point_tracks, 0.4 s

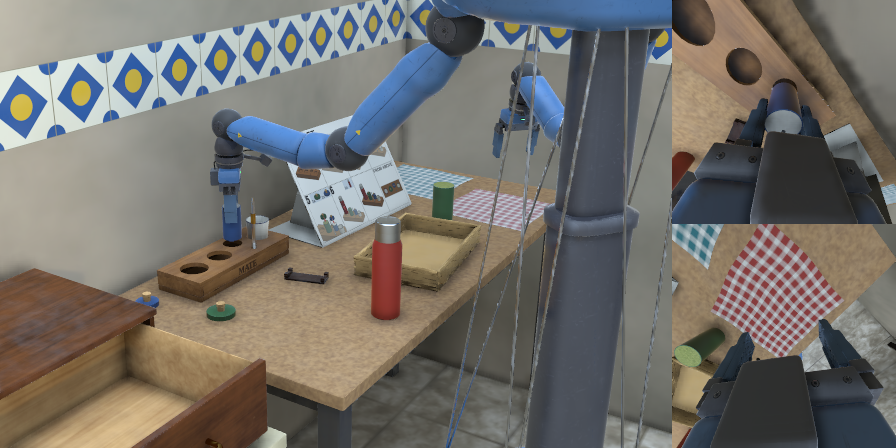R 501 -207 2455, -5 86 51, 96 -10 27, 94. L -254 -25 2115, 0 93 36, -7 -36 93, 45. Base. Camera 866, 0 -93 -36
0: (519.1, 110.4, 2.394)
1: (494.0, 151.4, 2.440)
2: (530.4, 148.3, 2.470)
10: (228.6, 165.8, 2.072)
11: (231.2, 208.3, 2.145)
12: (230.0, 217.7, 2.085)
base: (0.000, 0.000, 0.000)

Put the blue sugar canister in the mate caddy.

0: (519.1, 110.3, 2.393)
1: (494.0, 151.2, 2.439)
2: (530.4, 148.1, 2.469)
10: (228.7, 168.4, 2.073)
11: (231.2, 211.4, 2.143)
12: (230.2, 219.5, 2.091)
